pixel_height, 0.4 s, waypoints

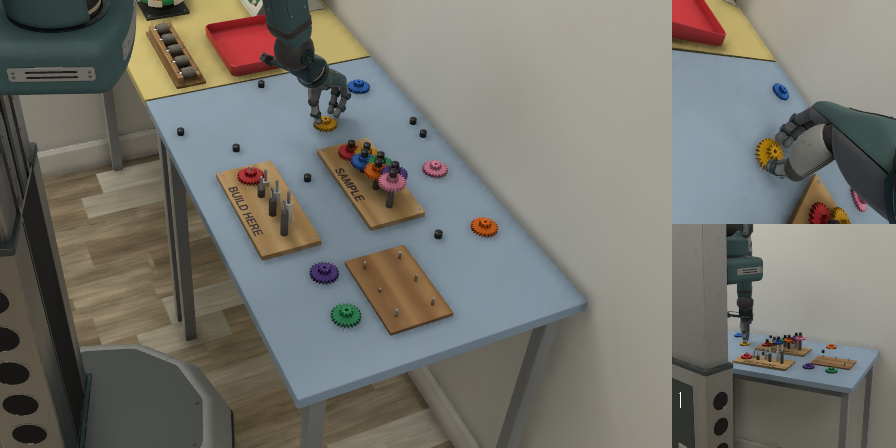R 39 1065 1519, 0 100 0, 70 0 72, 30, tips 15 24 124, 24 69 125, 6 69 125. Base. Camera 1096, 4 67 74, 100 -6 0

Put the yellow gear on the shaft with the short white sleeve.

R325116022500500500499t500500500i500500500m500499500 B500500500
